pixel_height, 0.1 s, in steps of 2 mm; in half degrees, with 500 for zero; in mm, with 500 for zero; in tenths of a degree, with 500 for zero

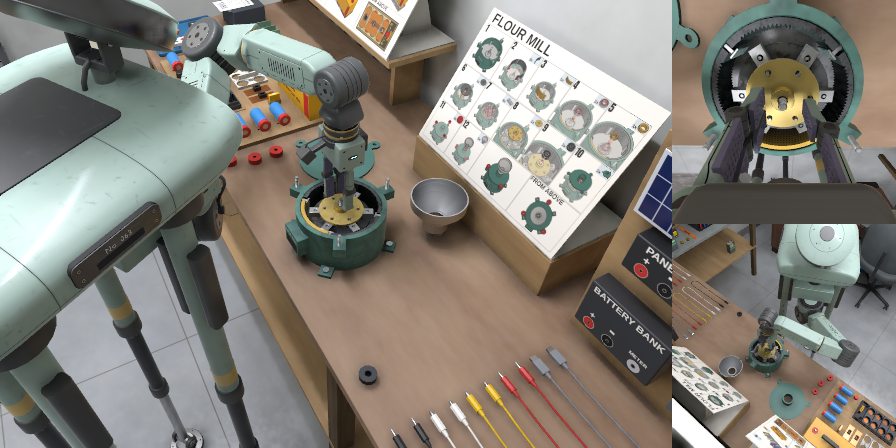R 7 726 793, 0 100 0, 47 0 -88, 40. Base. Camera 1651, 0 71 70, 100 0 0

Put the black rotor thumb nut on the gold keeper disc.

R342190474500497500506
